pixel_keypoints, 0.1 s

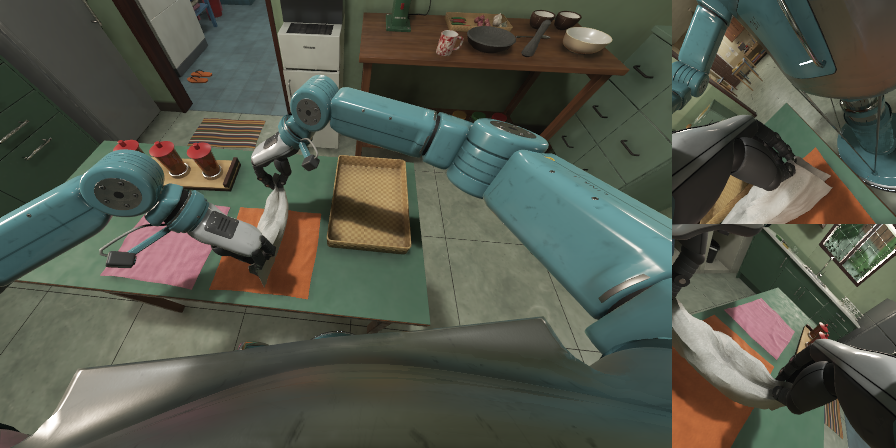R -137 -96 534, 0 51 86, -99 -10 6, 0, tips 16 45 122, 21 59 124, 5 59 123. L -159 71 435, 0 51 86, -99 -10 6, 0, tips 15 -44 122, 23 -55 125, 4 -54 124. Base. Camera 1348, 0 -51 -86

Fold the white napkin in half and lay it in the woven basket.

R429376502447438502439437502t502517492i499485494m499497499 L393506503t502482492i497515493m500505498 B500500500
